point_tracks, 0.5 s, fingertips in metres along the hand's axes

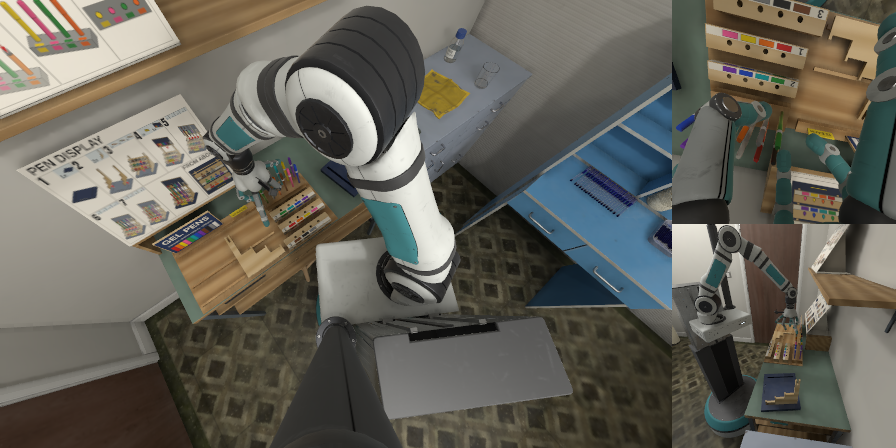R -241 -104 742, 3 33 94, -100 -6 5, 53, tips 0 -35 146, 112 -36 129, 20 28 147, -20 28 146, -113 -37 129. Base. Camera 1705, 0 -36 -93
0: (247.7, 171.6, 0.629)
1: (273.0, 192.1, 0.740)
2: (251.4, 191.0, 0.744)
3 thumb: (0.000, -0.035, 0.146)
4 index: (0.112, -0.036, 0.129)
5 middle: (0.020, 0.028, 0.147)
6 ring: (-0.020, 0.028, 0.146)
7 little: (-0.113, -0.037, 0.129)
base: (0.000, 0.000, 0.000)

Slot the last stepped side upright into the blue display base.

0: (212.7, 212.4, 0.630)
1: (242.6, 224.5, 0.744)
2: (220.5, 229.4, 0.739)
3 thumb: (0.000, -0.034, 0.147)
5 middle: (0.021, 0.028, 0.147)
6 ring: (-0.020, 0.028, 0.147)
